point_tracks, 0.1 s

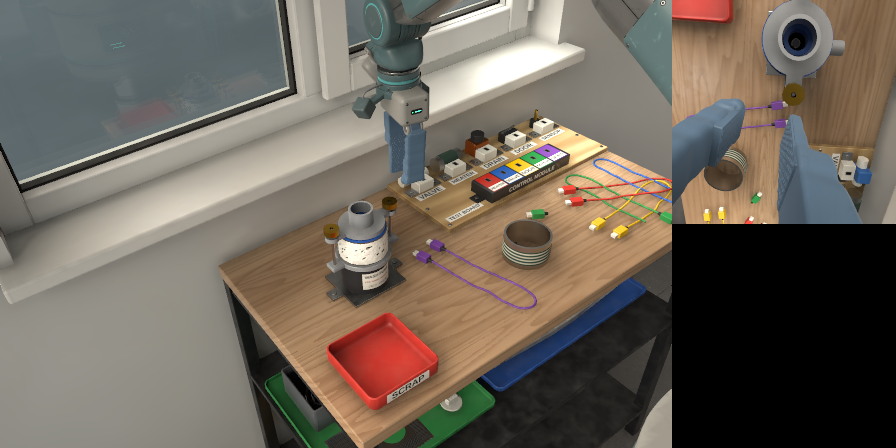R 107 -97 1035, 8 80 60, -35 -54 77, 35. Camera 783, -8 -79 -61
0: (398.1, 97.6, 0.963)
1: (406.9, 172.1, 1.014)
2: (392.6, 156.8, 1.056)

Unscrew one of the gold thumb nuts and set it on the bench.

0: (382.5, 103.0, 0.980)
1: (387.4, 176.5, 1.032)
2: (381.7, 159.3, 1.075)
